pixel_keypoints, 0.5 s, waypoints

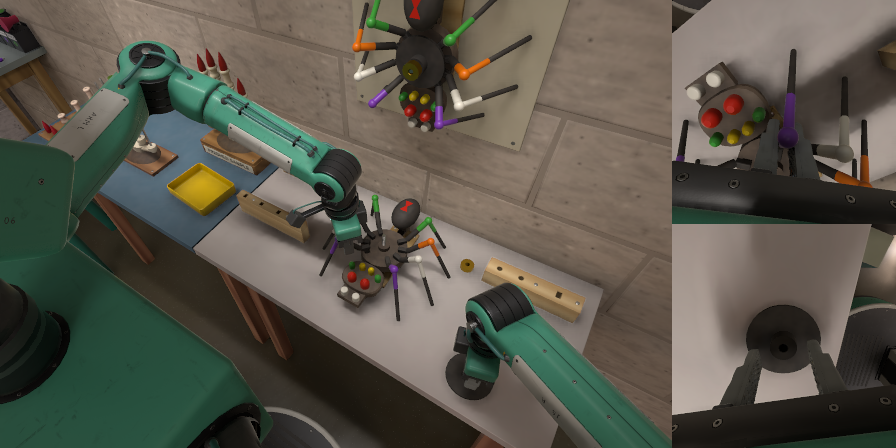R 248 260 747, 8 64 77, -34 74 -58, 48. L 25 45 879, 12 62 77, -23 -74 63, 11. Base. Camera 801, -8 -64 -76

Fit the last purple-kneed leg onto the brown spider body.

R649671500638687500633740500 L505482513510530508511541515 B500500500
